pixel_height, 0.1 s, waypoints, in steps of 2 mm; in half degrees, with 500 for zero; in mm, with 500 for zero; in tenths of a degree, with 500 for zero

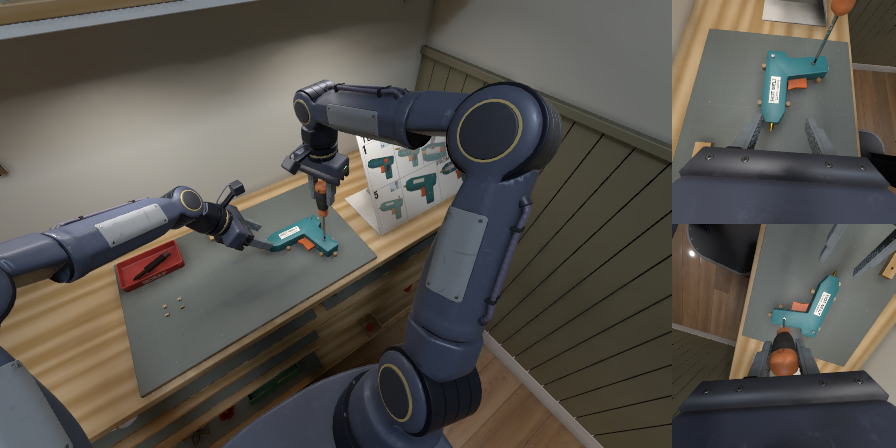R -31 474 493, 0 100 0, -85 0 52, 33. L -189 580 459, 50 80 33, 55 0 -83, 62. Base. Camera 1488, 0 76 65, 100 0 0

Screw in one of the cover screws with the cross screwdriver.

R322195507500439500468 L261235454 B500500500
